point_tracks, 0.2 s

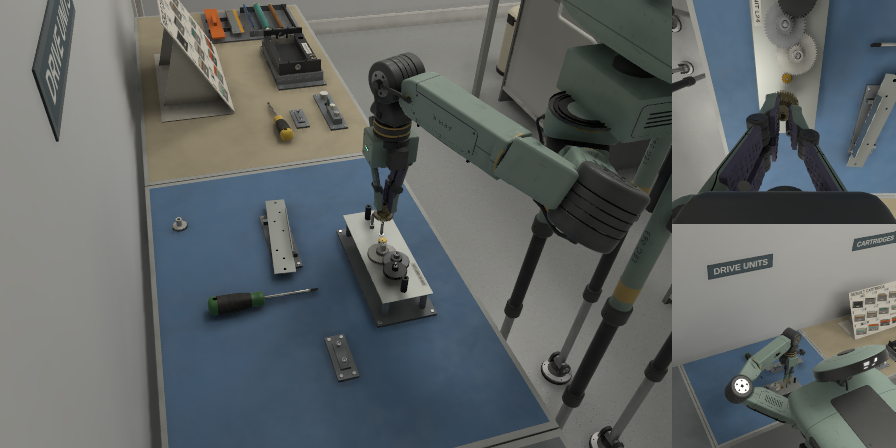R 90 -45 1082, -3 76 65, -96 16 -22, 9. Base. Camera 814, 2 -76 -66
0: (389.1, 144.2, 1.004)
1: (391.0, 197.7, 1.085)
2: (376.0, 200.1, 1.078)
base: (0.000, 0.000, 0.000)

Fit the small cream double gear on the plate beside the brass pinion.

0: (388.7, 147.7, 1.010)
1: (390.1, 200.4, 1.092)
2: (375.9, 202.7, 1.085)
